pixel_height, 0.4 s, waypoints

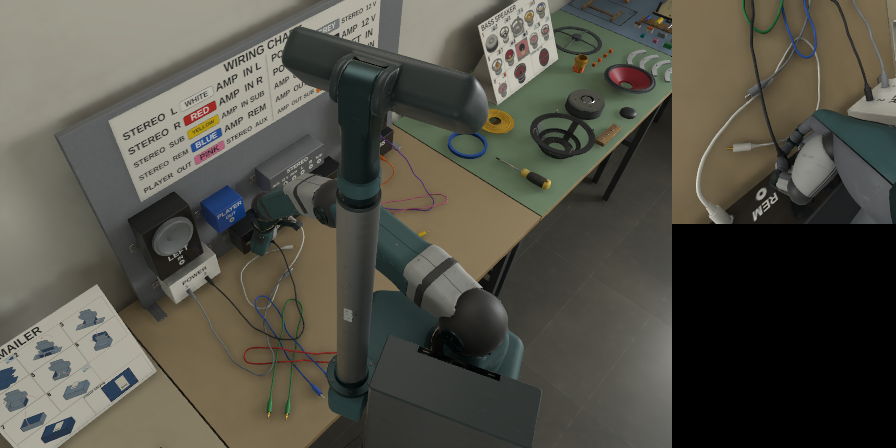R -193 1279 1006, 16 71 68, -53 64 -55, 1, tips 17 35 106, 18 56 108, 7 45 63. Base. Camera 1326, 0 77 64, 100 0 0

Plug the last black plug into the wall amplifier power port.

R268236047500500500499t503520488i504481487m500501499 B500500500
